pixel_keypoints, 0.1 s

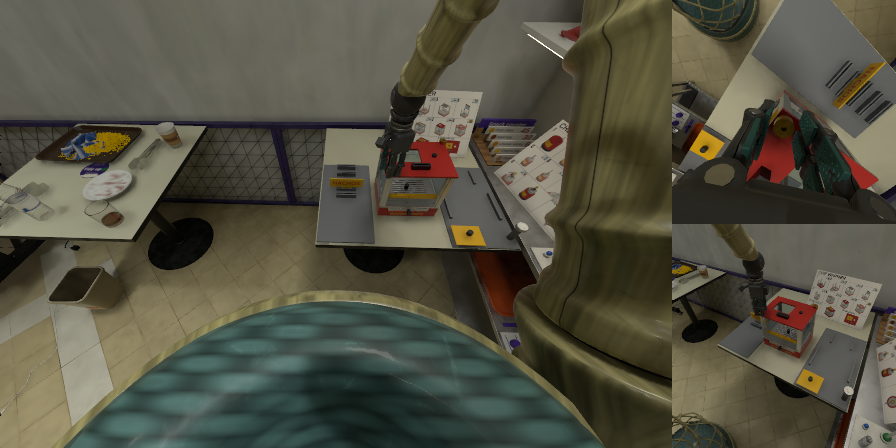R 185 -190 764, 0 59 81, -34 -76 56, 35. Base. Camera 766, 0 -58 -81

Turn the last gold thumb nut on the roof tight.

R561367501560421506546410495 B500500500
